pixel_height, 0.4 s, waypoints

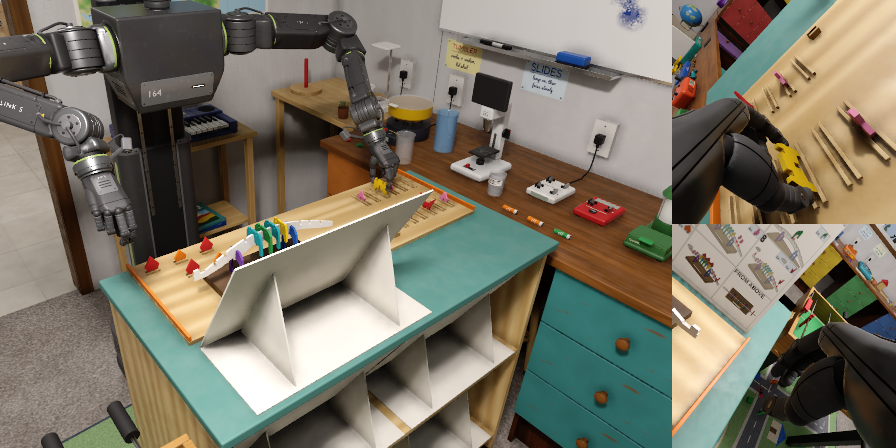R -368 543 849, 0 100 0, 64 0 -76, 19, tips 13 24 105, 20 55 105, 5 55 105, -9 34 55, -19 34 49. L 152 680 1368, 0 100 1, -64 -1 76, 28, tips 13 -10 105, 13 -65 105, 5 -36 60, -8 -34 53, -18 -33 48. Base. Camera 721, 2 51 86, 100 -4 0

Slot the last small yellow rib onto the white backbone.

R122234177500500500501t500500500i500500500r500500500l500500500 L380179054500500500485t500492499i500506499m500500497r500500497l501500498 B500500500
